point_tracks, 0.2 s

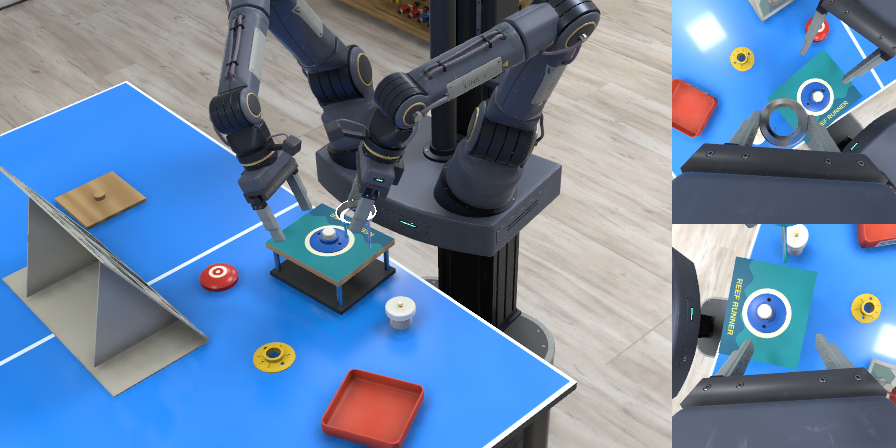R -79 -8 1886, 41 82 40, -45 56 -70, 90. L 33 -22 1782, -31 76 57, -2 -60 80, 67. Camera 1313, -7 -80 -60
0: (261.0, 161.3, 1.838)
1: (305.1, 201.4, 1.924)
2: (275.6, 236.1, 1.847)
10: (378.7, 152.5, 1.714)
11: (353.9, 194.9, 1.816)
12: (355.9, 225.5, 1.747)

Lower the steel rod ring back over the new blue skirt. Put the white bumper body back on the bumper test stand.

0: (248.1, 162.1, 1.847)
1: (294.4, 205.3, 1.925)
2: (256.3, 237.5, 1.856)
10: (359.4, 138.1, 1.742)
11: (337.9, 180.9, 1.844)
12: (335.5, 207.3, 1.782)
